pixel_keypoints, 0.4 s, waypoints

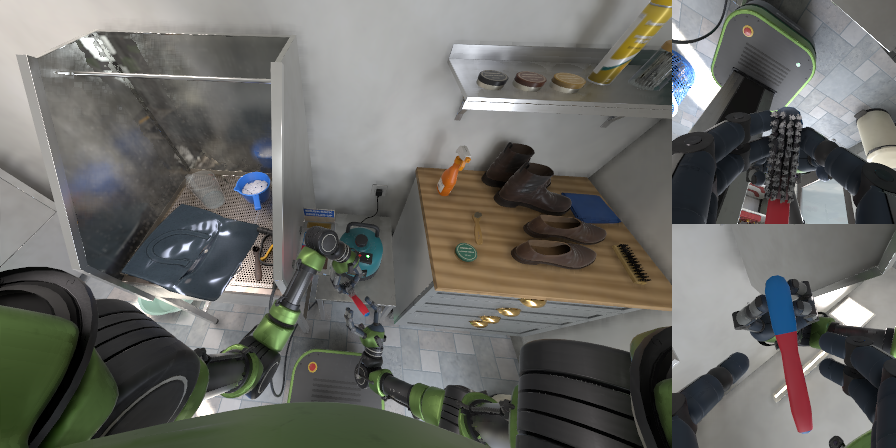R 78 277 748, -41 -90 -14, -84 44 -31, 55, tips 0 -37 145, 12 36 146, -12 35 146. L 38 215 771, 6 84 54, 92 -25 29, 16, tips 0 18 144, 12 -15 147, -12 -15 146. Base. Head 5 55. Camera 1655, 0 -57 -82

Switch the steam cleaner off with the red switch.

R536666500532612502512632498i500500500m500500500 L509552500513590497507593503t500482493i500516493m500517492 B500500500 E500500
